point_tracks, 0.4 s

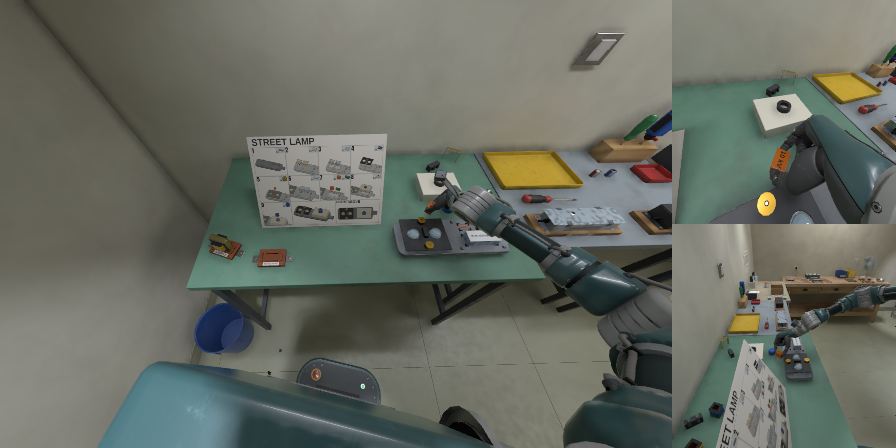R 322 -64 746, -31 28 91, 66 -62 42, 18, tips 15 23 124, 15 66 125, 6 45 63, -10 42 56, -22 42 51. Base. Camera 1512, 0 -57 -82
0: (461.4, 188.7, 0.636)
1: (429.1, 207.2, 0.738)
2: (434.6, 200.6, 0.753)
3: (0.015, 0.023, 0.124)
4: (0.015, 0.066, 0.125)
5: (0.006, 0.045, 0.063)
6: (-0.010, 0.042, 0.056)
7: (-0.022, 0.042, 0.051)
base: (0.000, 0.000, 0.000)

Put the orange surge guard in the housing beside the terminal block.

0: (476.8, 194.1, 0.611)
1: (444.6, 208.1, 0.723)
2: (449.6, 205.2, 0.729)
3: (0.017, 0.042, 0.119)
4: (0.018, 0.048, 0.119)
7: (-0.021, 0.042, 0.051)
